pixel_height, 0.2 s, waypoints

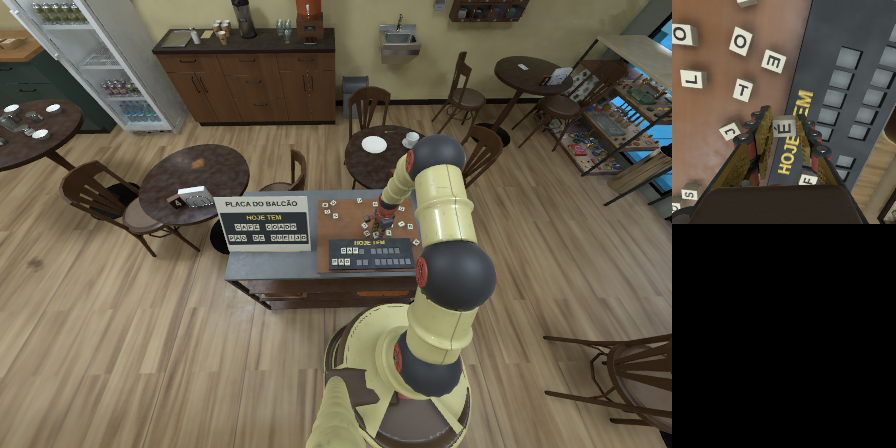R 211 982 526, 0 100 0, 29 0 -96, 30. Base. Head -2 59. Camera 1068, 0 86 51, 100 0 0

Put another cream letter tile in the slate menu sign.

R364245078500528501497 B500499500 E499500
